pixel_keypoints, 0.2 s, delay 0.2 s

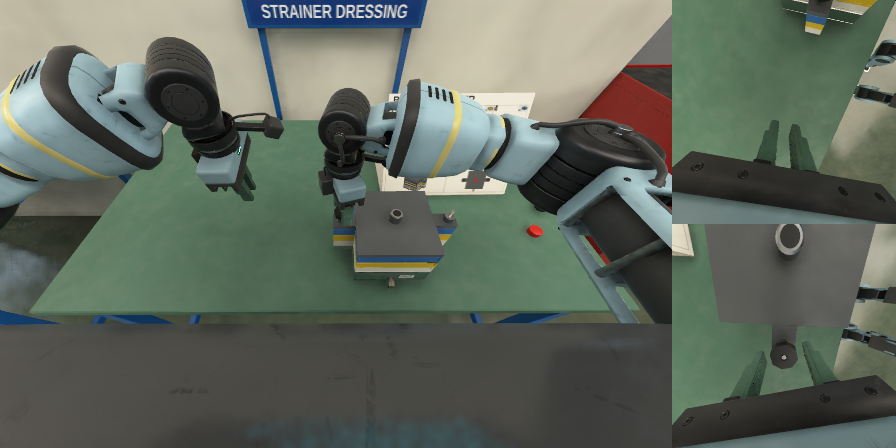R 14 -29 500, 0 58 81, 28 78 -56, 51. L -175 -67 445, 1 45 89, 1 89 -45, 16. Base. Head 0 54. Camera 568, 0 -58 -81

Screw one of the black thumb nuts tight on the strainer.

R507416500493469484518489517 E500500
